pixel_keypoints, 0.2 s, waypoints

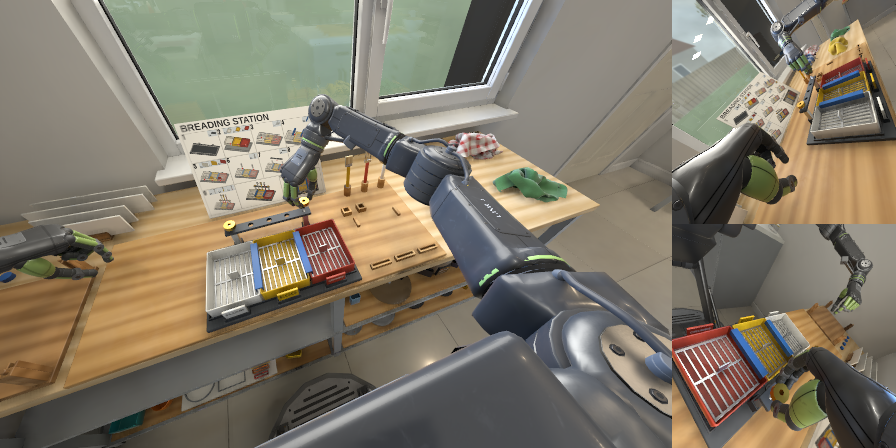R -88 -67 615, 0 67 75, -71 52 -47, 22, tips 15 28 124, 23 65 125, 6 65 125, -10 42 56, -22 42 51. L -475 82 446, 13 49 86, -55 76 -34, 9, tips 15 -30 125, 16 -64 125, 6 -43 74, -10 -40 66, -21 -39 60. Base. Camera 1369, 0 -66 -75

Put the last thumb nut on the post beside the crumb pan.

R460406501470459495462466506t501516495i500492498m500492497r500500501l501499501 L180521500257566502268553498i500500500m500500499r500500500l500500500 B500500500
